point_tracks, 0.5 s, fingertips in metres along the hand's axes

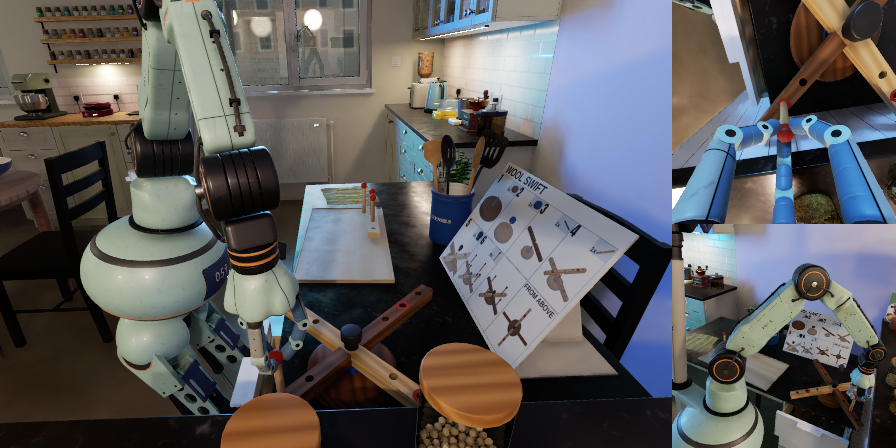R -86 181 529, 8 90 43, 80 20 -57, 13, tips 0 -13 145, 13 8 146, -13 8 146. Base. Camera 527, -3 -92 -40
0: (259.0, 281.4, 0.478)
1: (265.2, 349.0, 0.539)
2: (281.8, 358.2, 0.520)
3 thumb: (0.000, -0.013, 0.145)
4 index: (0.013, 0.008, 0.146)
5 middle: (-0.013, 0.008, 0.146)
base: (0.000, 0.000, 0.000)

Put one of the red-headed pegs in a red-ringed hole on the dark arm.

0: (263.5, 277.0, 0.480)
1: (269.8, 347.6, 0.536)
2: (280.0, 353.3, 0.524)
3 thumb: (0.000, 0.003, 0.136)
4 index: (-0.008, -0.005, 0.132)
5 middle: (0.009, -0.005, 0.131)
